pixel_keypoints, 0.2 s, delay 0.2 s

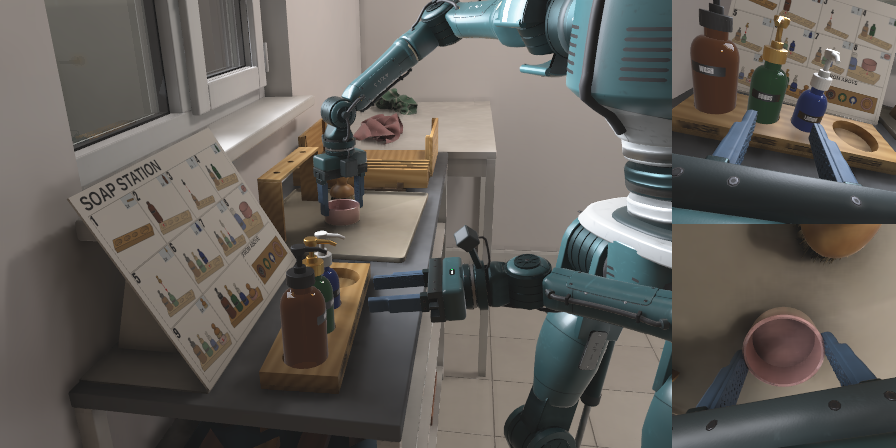R 13 -40 1351, 4 93 35, 84 -22 49, 79. L 64 100 884, -97 10 22, 17 -36 92, 58. Base. Camera 1315, -5 -94 -35

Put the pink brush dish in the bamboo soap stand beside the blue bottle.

R501381438485472440520459439 L626592500
